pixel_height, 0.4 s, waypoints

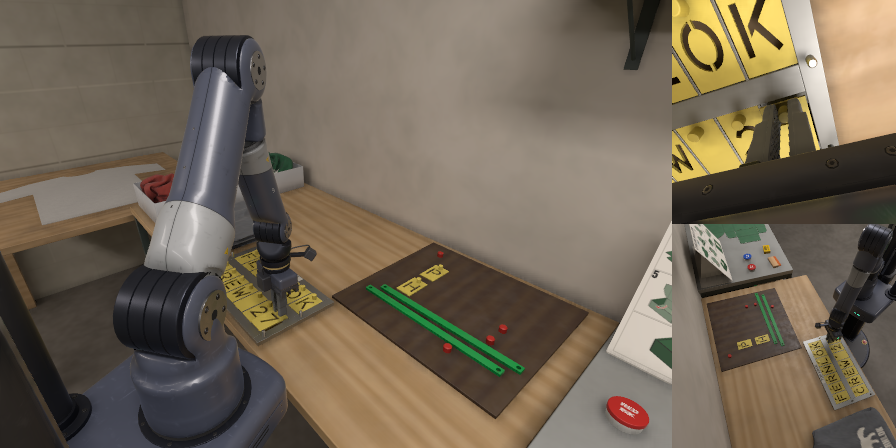R -144 590 724, -1 100 0, 63 0 -78, 11. Base. Camera 625, -1 45 89, 100 1 0

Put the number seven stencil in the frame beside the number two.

R281309030501500504496 B500500500
